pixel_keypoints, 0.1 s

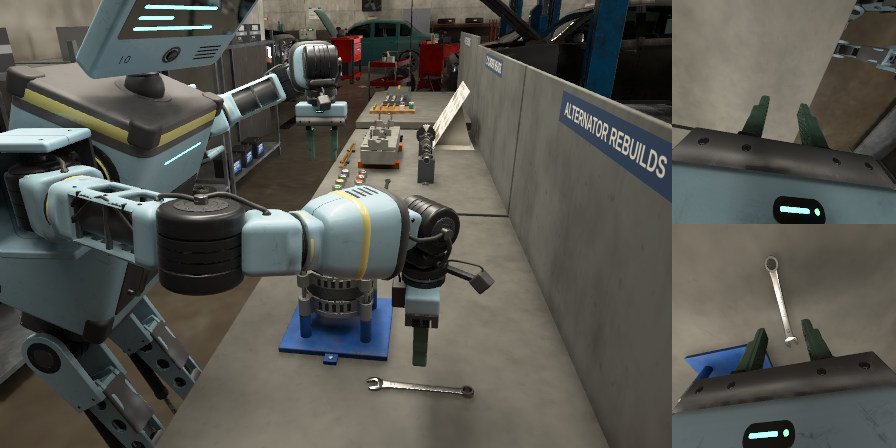R 132 192 766, 3 92 39, -17 39 -91, 48. L -30 -160 1139, 2 93 38, -99 -3 13, 40. Base. Camera 1397, -2 -92 -38

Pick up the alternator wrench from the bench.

R585585504583665504582705504 L485319500
